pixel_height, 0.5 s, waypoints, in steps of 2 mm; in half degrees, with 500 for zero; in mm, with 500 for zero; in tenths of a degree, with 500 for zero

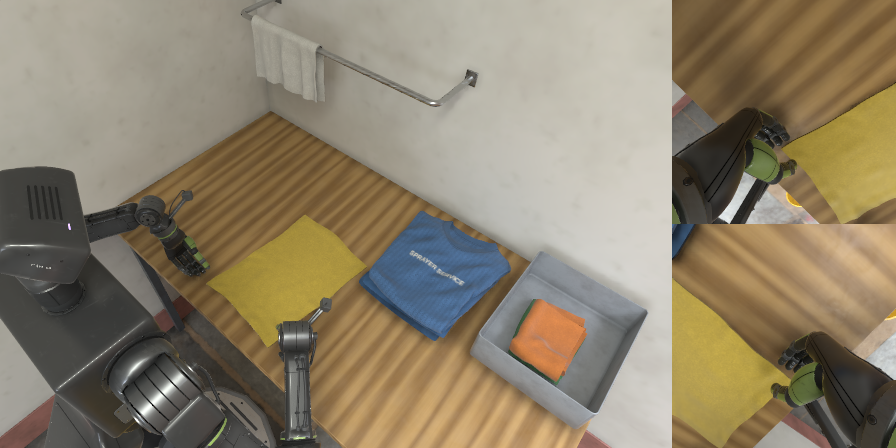R -131 1074 541, -55 55 62, 50 82 -28, 30, tips 15 24 125, 21 70 126, 4 70 126, -13 70 122, -28 72 109. L -373 1072 751, 68 55 -49, 35 -82 -45, 31, tips 15 -24 124, 21 -70 125, 4 -70 125, -13 -71 122, -28 -73 110. Base. Camera 1924, 0 76 65, 100 0 0

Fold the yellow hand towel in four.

R288319457507497508507t500496500i500504500m501504500r500504500l500504500 L203248456493502493506t501504500i500497500m500497500r500497500l500498500 B500500500
